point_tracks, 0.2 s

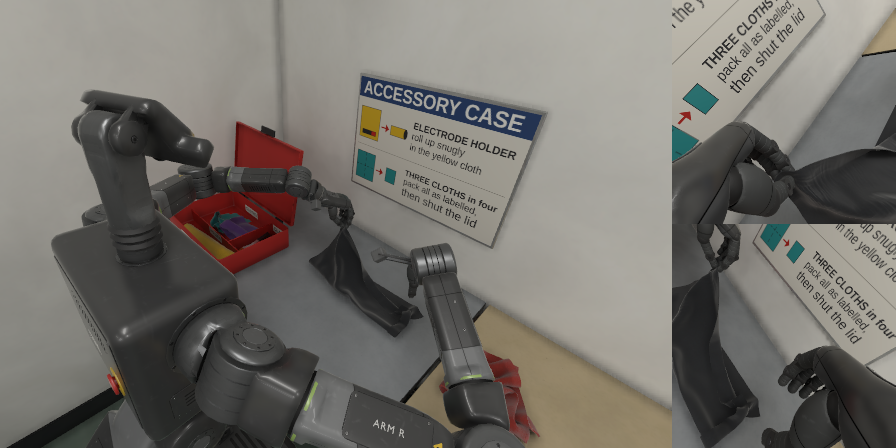R 190 145 803, 0 73 68, 26 -66 71, 50, tips 15 14 124, 21 79 125, 4 79 125, -13 80 122, -28 82 110. L 23 3 1063, 14 76 63, -94 31 -16, 0, tips 15 -46 121, 21 -56 125, 4 -56 124, -13 -53 122, -27 -55 109. Base. Camera 1559, 5 -83 -55
0: (420.7, 248.6, 0.722)
1: (410.4, 292.9, 0.779)
2: (413.1, 270.8, 0.828)
3: (0.015, 0.014, 0.124)
4: (0.021, 0.079, 0.125)
5: (0.004, 0.079, 0.125)
6: (-0.013, 0.080, 0.122)
7: (-0.028, 0.082, 0.110)
10: (336.9, 194.0, 0.988)
11: (339.1, 225.0, 1.062)
12: (344.8, 223.1, 1.065)
13: (0.015, -0.046, 0.121)
14: (0.021, -0.056, 0.125)
15: (0.004, -0.056, 0.124)
16: (-0.013, -0.053, 0.122)
17: (-0.027, -0.055, 0.109)
base: (0.000, 0.000, 0.000)

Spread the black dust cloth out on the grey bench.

0: (419.9, 248.7, 0.720)
1: (409.8, 293.0, 0.777)
2: (412.4, 270.6, 0.827)
6: (-0.013, 0.079, 0.122)
7: (-0.028, 0.081, 0.110)
10: (336.6, 188.6, 0.962)
11: (340.8, 220.3, 1.037)
12: (346.5, 218.1, 1.040)
13: (0.017, -0.056, 0.117)
14: (0.020, -0.049, 0.121)
15: (0.004, -0.054, 0.123)
